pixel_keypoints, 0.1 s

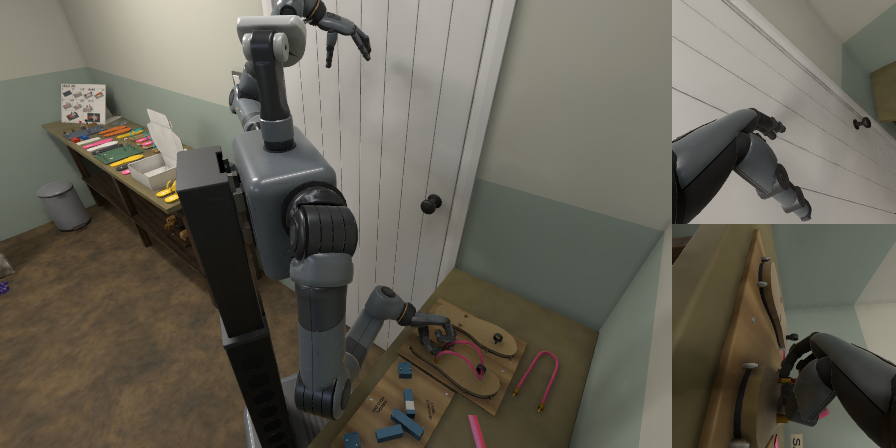R 301 345 918, 41 89 -17, 91 -40 11, 0, tips 14 35 107, 25 54 108, 6 45 64, -14 43 57. L 35 -495 1018, 22 61 76, -98 17 15, 96, tips 17 13 122, 29 -106 123, 6 -107 125, -18 -107 121. Base. Camera 848, -3 -81 -58

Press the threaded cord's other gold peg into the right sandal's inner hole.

R589630504604696503613689504t504507498i499493498m500500501r500499500 L503189500493260500531246500 B500500500
